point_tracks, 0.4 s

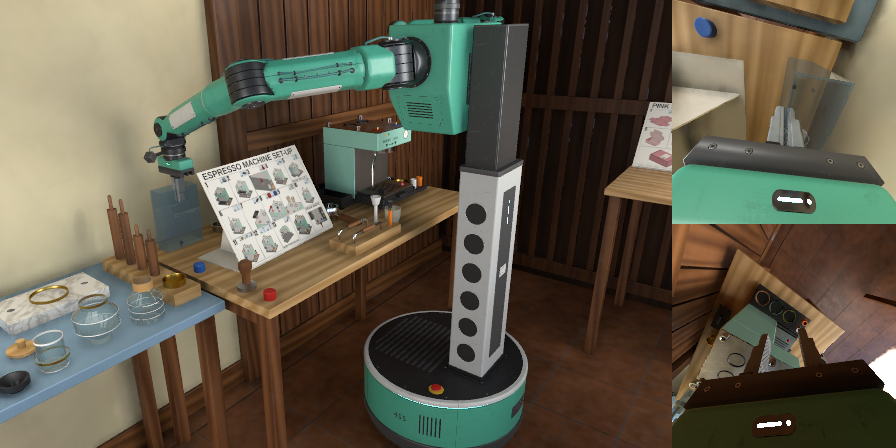R 244 -559 2104, 2 94 35, 99 -6 9, 40. L -468 -81 1566, 2 93 36, -79 -20 58, 3. Base. Camera 628, -2 -94 -35
0: (396.2, 52.9, 2.061)
1: (388.3, 84.4, 2.101)
2: (402.9, 84.0, 2.106)
10: (173.6, 156.8, 1.523)
11: (176.6, 195.2, 1.573)
12: (181.2, 196.6, 1.560)
base: (0.000, 0.000, 0.000)

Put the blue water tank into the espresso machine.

0: (396.2, 52.9, 2.061)
1: (388.3, 84.4, 2.101)
2: (402.8, 83.9, 2.106)
10: (175.1, 138.4, 1.511)
11: (178.2, 177.8, 1.561)
12: (182.2, 178.9, 1.549)
